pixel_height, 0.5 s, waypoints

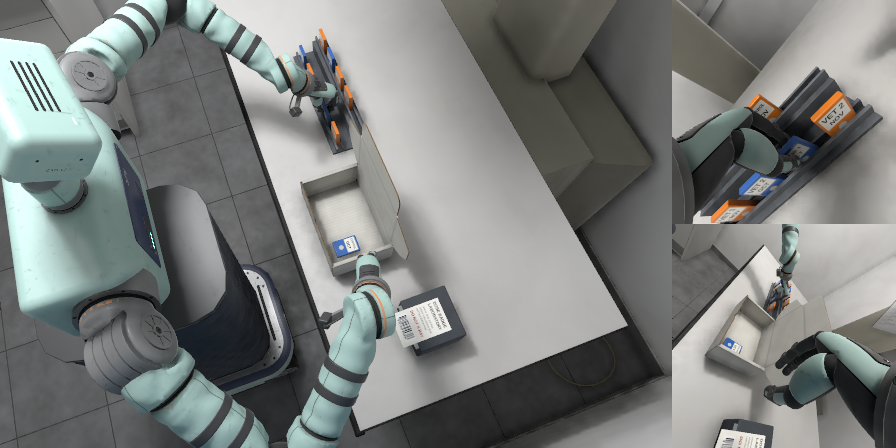R 58 965 273, 14 99 5, 1 -5 100, 26, tips 13 20 104, 18 59 106, 4 59 105. L -34 1161 793, 0 100 0, -94 0 -35, 5, tips 13 -29 105, 18 -47 105, 3 -47 106. Base. Camera 1217, -1 93 37, 100 1 0

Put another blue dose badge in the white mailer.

R368278252500500500501t500500500i500500500m500500500 L313105114499500503495t502483493i499510496m501506497 B500500500
